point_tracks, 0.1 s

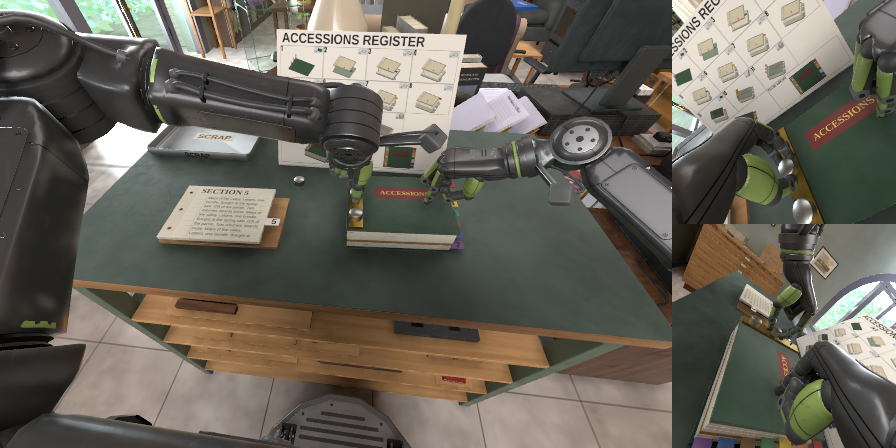R 186 -48 522, -34 53 78, -89 -46 -7, 0, tips 21 44 80, 17 50 125, 6 44 75, -10 40 66, -20 34 61. L 39 -61 516, 0 66 75, -6 75 -66, 16, tips 15 -33 124, 24 -63 125, 5 -64 124, -10 -41 57, -22 -41 52. Base. Head 7 49. Camera 430, 0 -66 -75
0: (475.7, 153.5, 0.429)
1: (434.3, 200.8, 0.523)
2: (425.5, 196.0, 0.521)
3: (0.021, 0.044, 0.080)
4: (0.017, 0.050, 0.125)
5: (0.006, 0.044, 0.075)
6: (-0.010, 0.040, 0.066)
7: (-0.020, 0.034, 0.061)
10: (359.4, 134.9, 0.426)
11: (355.3, 197.7, 0.504)
12: (355.4, 185.2, 0.528)
13: (0.015, -0.033, 0.124)
14: (0.024, -0.063, 0.125)
15: (0.005, -0.064, 0.124)
16: (-0.010, -0.041, 0.057)
17: (-0.022, -0.041, 0.052)
base: (0.000, 0.000, 0.000)
head: (0.120, 0.852)

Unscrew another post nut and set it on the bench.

0: (472.3, 159.0, 0.437)
1: (433.1, 205.3, 0.531)
2: (424.4, 200.8, 0.529)
4: (0.017, 0.048, 0.125)
5: (0.006, 0.043, 0.074)
10: (360.6, 134.0, 0.428)
11: (358.4, 193.8, 0.511)
12: (353.3, 187.1, 0.524)
13: (0.017, -0.049, 0.119)
14: (0.023, -0.055, 0.123)
15: (0.006, -0.059, 0.123)
16: (-0.011, -0.042, 0.056)
17: (-0.021, -0.041, 0.052)
